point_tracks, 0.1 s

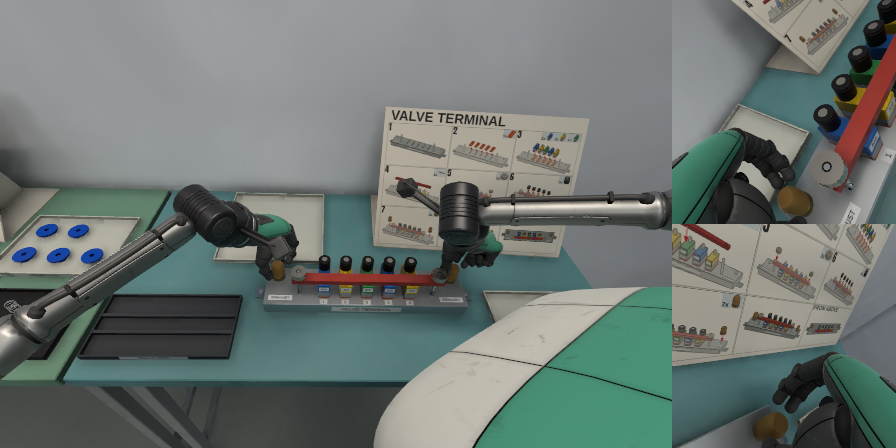R 225 80 613, -4 74 67, 77 -40 49, 32, tips 16 24 124, 24 71 125, 6 71 125, -10 40 66, -21 40 58. L -110 77 603, -4 74 67, -49 57 -66, 33, tips 15 -22 125, 23 -71 125, 6 -71 125, -10 -40 66, -21 -39 60. Base. Camera 535, 4 -73 -68
0: (473.7, 217.2, 0.532)
1: (444.9, 271.1, 0.600)
2: (461.0, 258.5, 0.625)
3: (0.016, 0.024, 0.124)
4: (0.024, 0.071, 0.125)
5: (0.006, 0.071, 0.125)
6: (-0.010, 0.040, 0.066)
7: (-0.021, 0.040, 0.058)
10: (270.6, 215.4, 0.522)
11: (267.6, 273.4, 0.585)
12: (285.0, 254.9, 0.620)
13: (0.015, -0.022, 0.125)
14: (0.023, -0.071, 0.125)
15: (0.006, -0.071, 0.125)
16: (-0.010, -0.040, 0.066)
17: (-0.021, -0.039, 0.060)
base: (0.000, 0.000, 0.000)

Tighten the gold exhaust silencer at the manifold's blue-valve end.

0: (474.6, 217.6, 0.532)
1: (451.3, 274.7, 0.594)
2: (455.6, 255.5, 0.631)
3: (0.015, 0.023, 0.124)
7: (-0.021, 0.039, 0.059)
10: (270.9, 215.2, 0.522)
11: (274.0, 275.0, 0.582)
12: (279.1, 253.1, 0.622)
13: (0.015, -0.022, 0.124)
